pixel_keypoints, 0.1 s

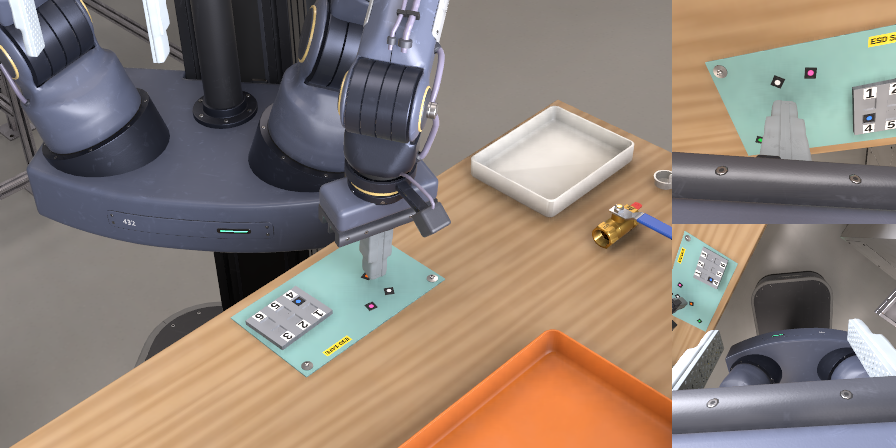R -218 -164 1018, 5 77 63, -98 -7 17, 110. L 41 42 1182, -2 69 72, -89 31 -32, 0. Camera 811, -5 -77 -63

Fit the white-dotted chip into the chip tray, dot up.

R235096500329235500194225500 L547440503532567502553556503
